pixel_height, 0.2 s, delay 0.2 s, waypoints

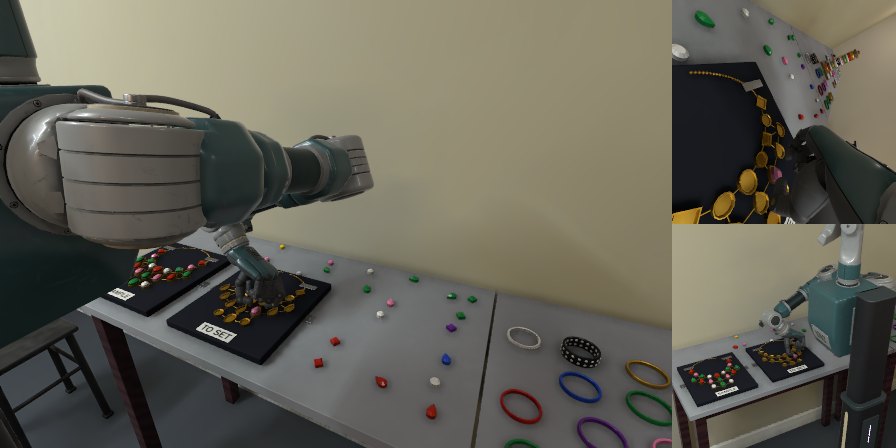R -182 457 615, -13 93 -35, 97 4 -24, 15, tips 17 26 106, 18 68 108, 6 44 72, -10 41 61, -22 40 56. Base. Camera 491, -1 39 92, 100 3 0

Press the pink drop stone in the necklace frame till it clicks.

R263311030504500487501i500500500m500500502r500500503l501500503 B500499500
